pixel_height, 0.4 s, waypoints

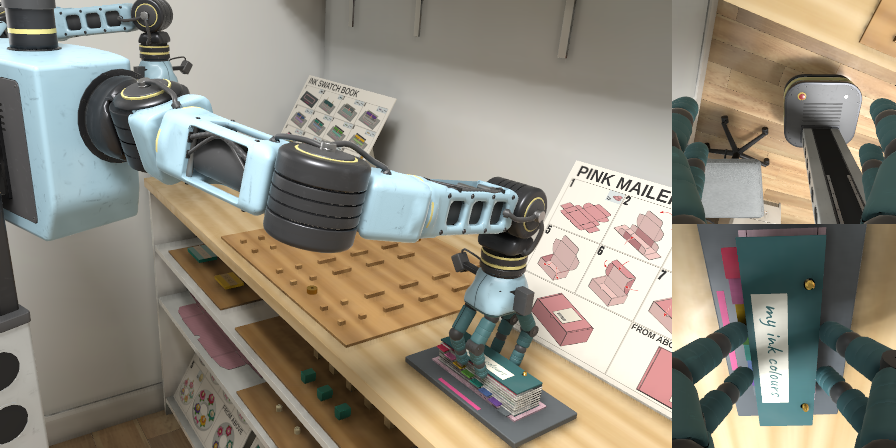R 232 482 752, 0 100 0, 86 0 51, 47, tips 19 -32 131, 19 31 131, -19 32 131, -19 -31 131. L -363 301 1320, 0 100 0, 79 0 -62, 112, tips 19 66 131, 19 -66 131, -19 -66 131, -19 66 131. Base. Camera 538, 1 36 93, 100 -4 0

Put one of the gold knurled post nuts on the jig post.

R487335085500500500511t500495500i500506500m500505500r500496500 L158123237500500500500 B500500500
